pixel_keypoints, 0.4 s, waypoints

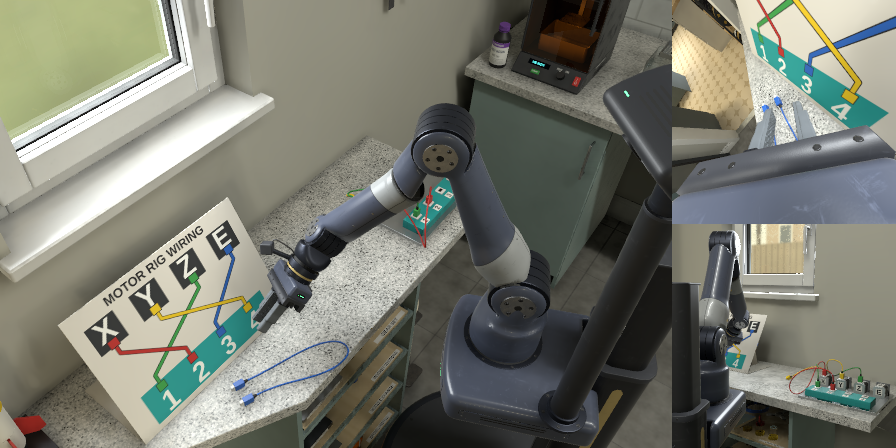R -152 198 1302, -60 78 17, -36 -45 82, 28. Base. Camera 1180, 0 -71 -71

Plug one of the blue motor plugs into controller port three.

R444638480412715485401689478
